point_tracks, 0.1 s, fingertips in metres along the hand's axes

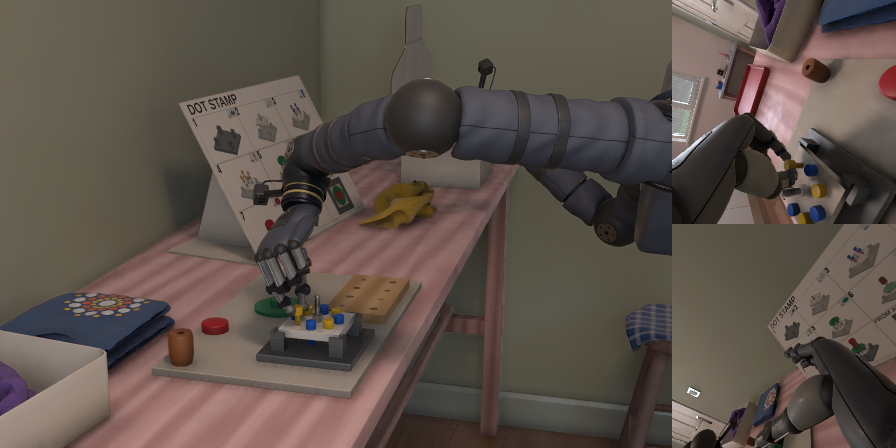R 131 -204 1892, -53 17 -83, -85 -11 52, 96, tips 15 -12 123, 21 106 124, 4 106 125, -13 107 122, -28 104 102. L -56 112 1406, 30 95 -2, 63 -18 76, 3, tips 15 -34 124, 16 -59 126, 6 -44 65, -10 -42 57, -22 -42 52. Base. Camera 562, 0 -96 -26
0: (433.6, 109.7, 1.992)
1: (432.5, 116.1, 1.862)
2: (378.0, 113.1, 1.922)
3 thumb: (0.015, -0.012, 0.123)
4 index: (0.021, 0.106, 0.124)
5 middle: (0.004, 0.106, 0.125)
6 ring: (-0.013, 0.107, 0.122)
7 little: (-0.028, 0.104, 0.102)
10: (269.1, 221.1, 1.408)
11: (300.0, 301.1, 1.414)
12: (289.2, 305.1, 1.397)
13 thumb: (0.015, -0.034, 0.124)
14 index: (0.016, -0.059, 0.126)
15 middle: (0.006, -0.044, 0.065)
16 ring: (-0.010, -0.042, 0.057)
17 little: (-0.022, -0.042, 0.052)
base: (0.000, 0.000, 0.000)

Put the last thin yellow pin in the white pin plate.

0: (433.5, 109.7, 1.991)
1: (432.4, 116.2, 1.862)
2: (377.9, 113.2, 1.922)
10: (269.2, 227.4, 1.410)
11: (299.9, 307.2, 1.417)
12: (289.2, 311.3, 1.400)
13 thumb: (0.015, -0.033, 0.124)
14 index: (0.016, -0.060, 0.126)
16 ring: (-0.010, -0.041, 0.058)
17 little: (-0.021, -0.042, 0.052)
